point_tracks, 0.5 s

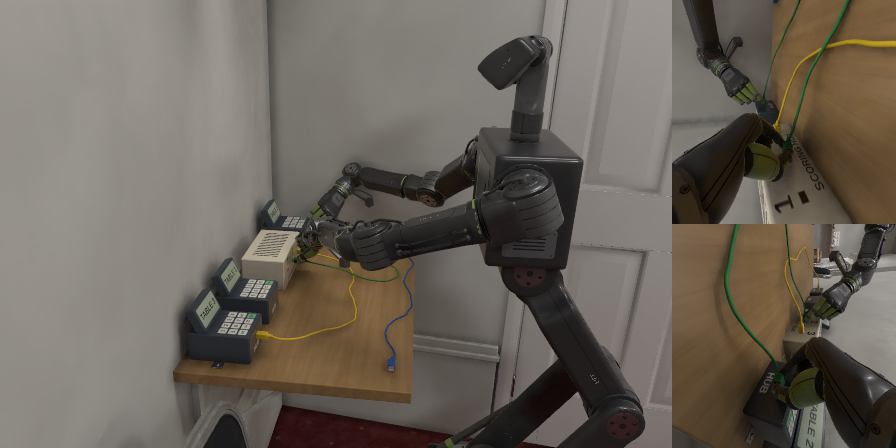R -71 14 1919, -71 65 29, -3 38 -92, 4, tips 16 34 125, 15 62 126, 7 43 72, -10 40 65, -22 40 58. L -110 102 1690, -65 57 51, -38 34 -86, 0, tips 23 -50 118, 14 -71 126, 7 -45 63, -10 -43 56, -22 -41 51. Base. Camera 757, 1 -93 -36
0: (339.3, 202.9, 1.884)
1: (313.2, 225.8, 1.930)
2: (312.7, 228.7, 1.907)
3: (0.016, 0.034, 0.125)
4: (0.015, 0.062, 0.126)
5: (0.007, 0.043, 0.072)
6: (-0.010, 0.040, 0.065)
7: (-0.022, 0.040, 0.058)
10: (323.4, 235.4, 1.629)
11: (294.9, 260.2, 1.682)
12: (298.0, 257.5, 1.699)
13: (0.023, -0.050, 0.118)
14: (0.014, -0.071, 0.126)
15: (0.007, -0.045, 0.063)
16: (-0.010, -0.043, 0.056)
17: (-0.022, -0.041, 0.051)
base: (0.000, 0.000, 0.000)

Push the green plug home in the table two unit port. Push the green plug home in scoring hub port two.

0: (339.0, 203.0, 1.884)
1: (312.9, 226.1, 1.929)
2: (312.5, 228.7, 1.909)
3: (0.016, 0.036, 0.124)
4: (0.015, 0.060, 0.125)
5: (0.006, 0.043, 0.072)
7: (-0.021, 0.040, 0.059)
10: (323.8, 233.8, 1.641)
11: (294.4, 259.5, 1.685)
12: (296.9, 256.7, 1.703)
13: (0.021, -0.074, 0.103)
14: (0.025, -0.020, 0.100)
17: (-0.021, -0.041, 0.051)
